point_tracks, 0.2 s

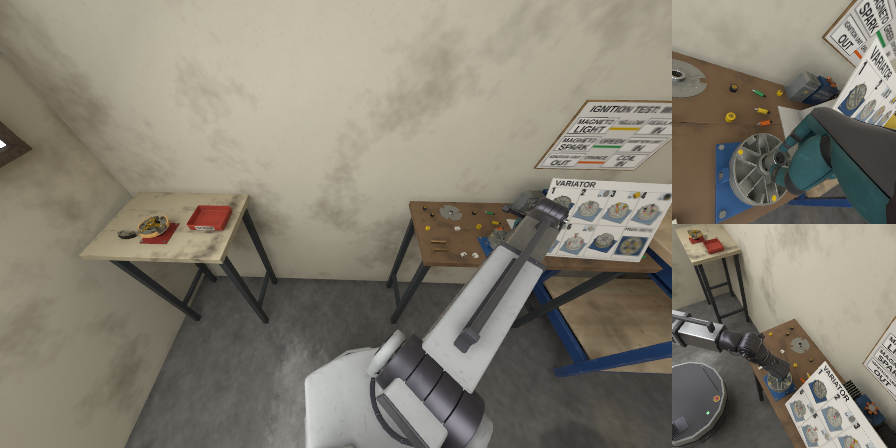R 667 37 847, -1 68 74, 69 -53 49, 3, tips 15 30 122, 16 64 122, 7 33 73, -8 29 66, -17 31 58. Base. Camera 760, 0 -66 -75
0: (532.1, 209.9, 0.759)
1: (510.4, 234.5, 0.841)
2: (512.3, 231.1, 0.853)
3: (0.015, 0.030, 0.122)
4: (0.016, 0.064, 0.122)
5: (0.007, 0.033, 0.073)
6: (-0.008, 0.029, 0.066)
7: (-0.017, 0.031, 0.058)
base: (0.000, 0.000, 0.000)

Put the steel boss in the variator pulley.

0: (529.5, 212.6, 0.769)
1: (508.4, 236.3, 0.852)
2: (510.1, 233.4, 0.862)
3: (0.016, 0.038, 0.120)
4: (0.017, 0.059, 0.121)
5: (0.007, 0.032, 0.073)
6: (-0.009, 0.030, 0.065)
7: (-0.016, 0.031, 0.059)
